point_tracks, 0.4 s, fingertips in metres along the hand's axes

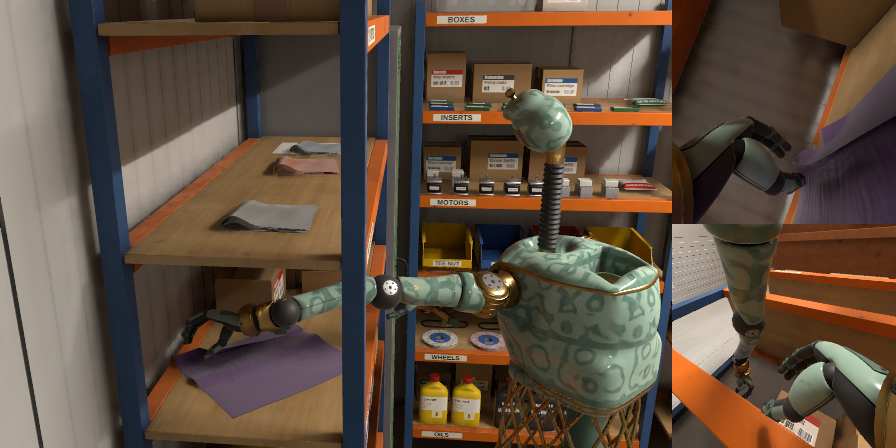R 118 188 1509, -78 44 -44, -25 -87 -41, 40, tips 12 13 104, 18 65 105, 3 66 105. L -277 246 1325, -63 77 8, 74 63 -23, 33, tips 12 -17 105, 18 -62 106, 3 -62 106. Camera 1856, -1 -95 -31
0: (424.8, 280.3, 1.562)
1: (389.6, 315.9, 1.522)
2: (383.9, 294.4, 1.497)
3 thumb: (0.012, 0.013, 0.104)
4 index: (0.018, 0.065, 0.105)
5 middle: (0.003, 0.066, 0.105)
10: (233.9, 300.3, 1.316)
11: (206.1, 354.7, 1.319)
12: (187.8, 336.9, 1.332)
13 thumb: (0.012, -0.017, 0.105)
14 index: (0.018, -0.062, 0.106)
15 middle: (0.003, -0.062, 0.106)

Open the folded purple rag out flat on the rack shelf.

0: (424.9, 280.0, 1.564)
1: (389.8, 315.4, 1.524)
2: (384.0, 294.1, 1.499)
3 thumb: (0.013, 0.013, 0.104)
10: (253.7, 291.5, 1.298)
11: (227.7, 346.8, 1.310)
12: (207.5, 326.2, 1.326)
13 thumb: (0.012, -0.013, 0.105)
14 index: (0.018, -0.065, 0.105)
15 middle: (0.003, -0.066, 0.106)
